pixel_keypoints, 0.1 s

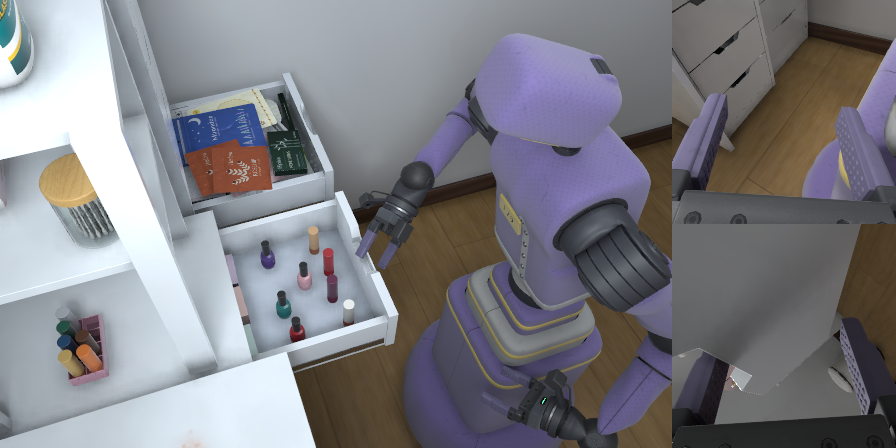R 73 65 1147, -49 87 0, 58 33 75, 68. L 295 294 1068, -77 -34 54, 64 -45 63, 68. Camera 1610, -1 -61 -80

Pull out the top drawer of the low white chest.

R563454485525530491546543490 L724789500671716500649761500
